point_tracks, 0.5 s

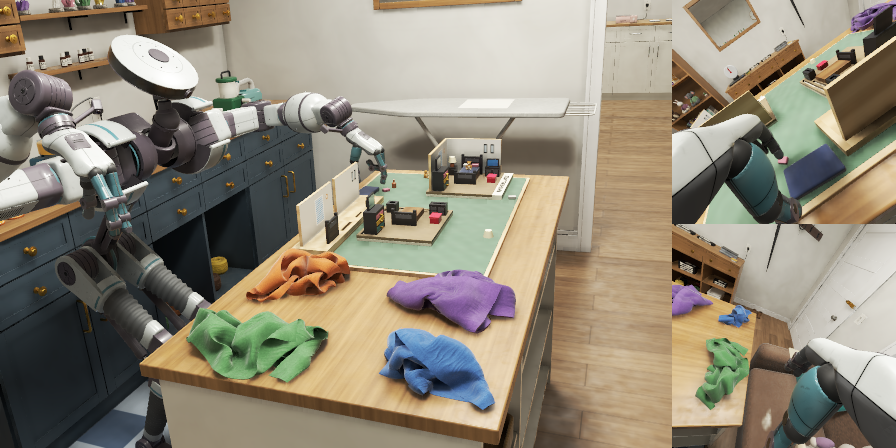R -427 -11 1207, 8 94 34, 68 20 -71, 119, tips 21 -14 152, 30 130 154, 6 130 155. L 115 -153 2203, 9 94 33, -89 -7 45, 46, tips 21 -12 153, 22 -103 155, 9 -54 93. Base. Camera 670, -7 -94 -34
0: (89.4, 153.7, 1.166)
1: (87.5, 210.2, 1.256)
2: (120.0, 224.7, 1.158)
3: (0.021, -0.014, 0.152)
4: (0.030, 0.130, 0.154)
5: (0.006, 0.130, 0.155)
10: (366.5, 142.4, 2.163)
11: (360.3, 177.1, 2.217)
12: (378.4, 177.8, 2.188)
13: (0.021, -0.012, 0.153)
14: (0.022, -0.103, 0.155)
15: (0.009, -0.054, 0.093)
base: (0.000, 0.000, 0.000)

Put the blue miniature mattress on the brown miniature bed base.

0: (89.3, 154.1, 1.166)
1: (87.5, 210.5, 1.256)
2: (120.0, 225.0, 1.158)
10: (361.7, 152.2, 2.138)
11: (355.2, 187.0, 2.191)
12: (373.5, 188.0, 2.162)
13: (0.022, -0.012, 0.153)
14: (0.022, -0.104, 0.155)
